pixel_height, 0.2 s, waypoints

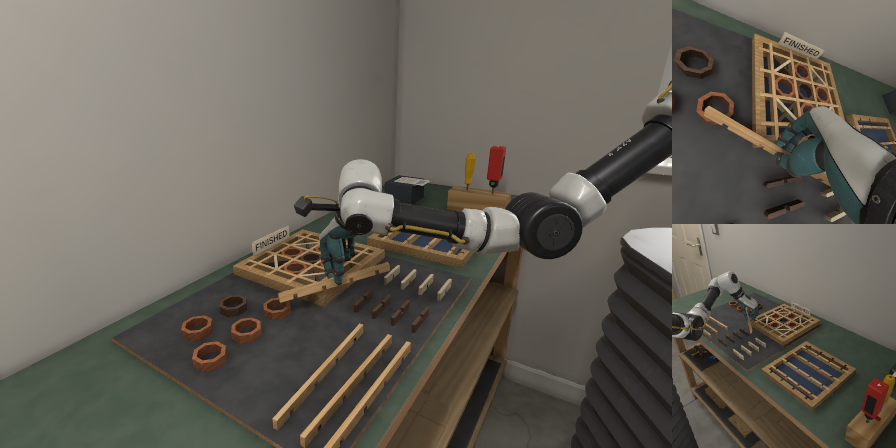R -10 398 721, 4 99 -16, -40 17 90, 4, tips 15 39 124, 22 57 126, 4 57 125, -10 40 66, -21 39 59. Base. Camera 469, -1 36 93, 100 2 0

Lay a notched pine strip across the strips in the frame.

R335276071500500500496t500511496i499494498m500495498r500500500l500500500 B513496435
